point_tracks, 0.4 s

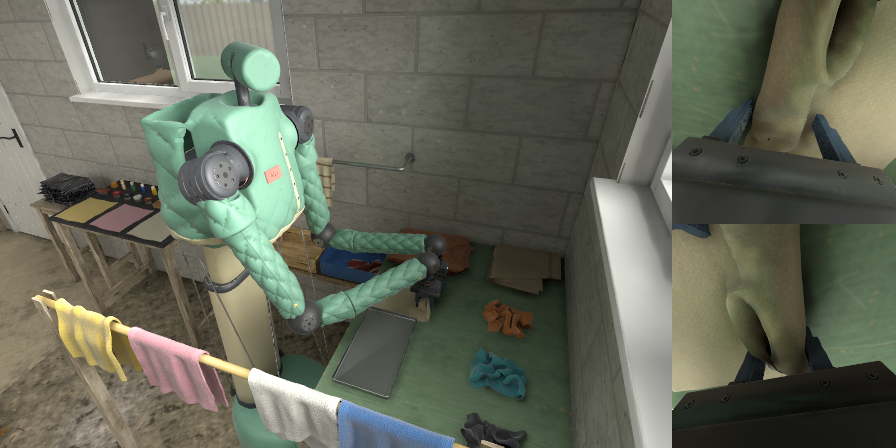R 351 322 1632, 6 84 53, 92 17 -36, 43. L 402 259 1725, 6 85 53, -91 -16 37, 79. Base. Camera 1974, -6 -85 -53
0: (425.3, 280.8, 1.569)
1: (415.6, 302.2, 1.644)
2: (431.4, 306.0, 1.621)
10: (432.6, 262.0, 1.661)
11: (419.1, 282.3, 1.743)
12: (442.7, 287.4, 1.706)
base: (0.000, 0.000, 0.000)

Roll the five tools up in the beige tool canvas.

0: (425.3, 280.8, 1.569)
1: (415.9, 302.2, 1.643)
2: (431.2, 305.9, 1.621)
10: (432.7, 262.3, 1.662)
11: (419.8, 282.6, 1.742)
12: (442.0, 287.5, 1.708)
